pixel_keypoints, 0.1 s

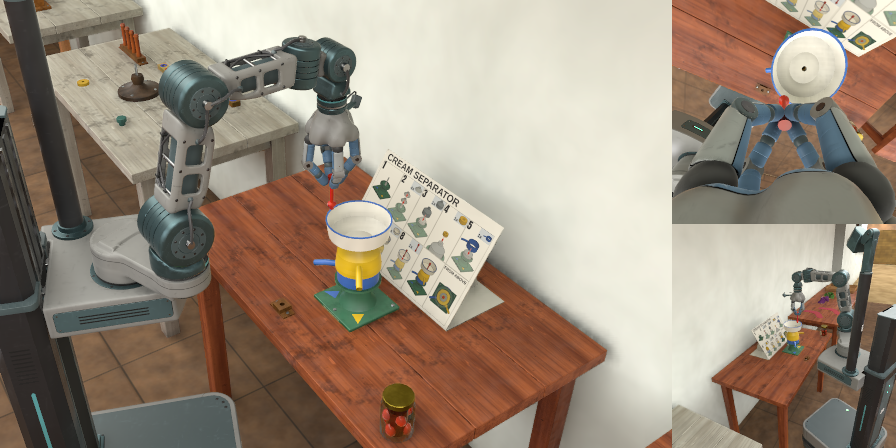R -8 -98 1644, 0 82 58, 25 56 -79, 11, tips 0 -13 157, 14 0 157, 0 17 157, -15 0 157. Base. Camera 1216, 0 -82 -58

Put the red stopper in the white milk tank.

R516358509514429506517436511t500519489i471500480m500470480r529500481
